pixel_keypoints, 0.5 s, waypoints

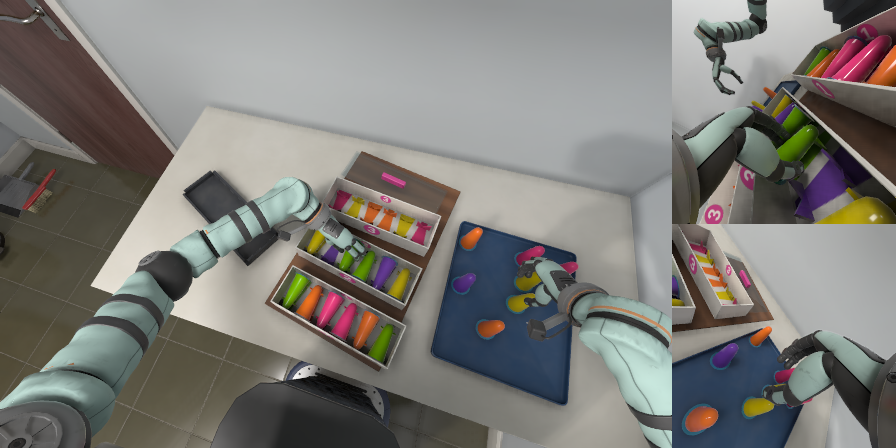R 358 118 577, 5 42 91, 10 -90 41, 37, tips 12 14 104, 18 64 105, 3 65 106. L 31 72 754, 30 52 80, -80 -32 51, 34, tips 12 -16 104, 17 -62 105, 3 -63 105. Base. Camera 760, -5 -42 -91

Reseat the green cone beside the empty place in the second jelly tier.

R729564501691617498686568502t500499500m500500500 L497506503505538500520548506t501495500i500504500m500504500 B500499500
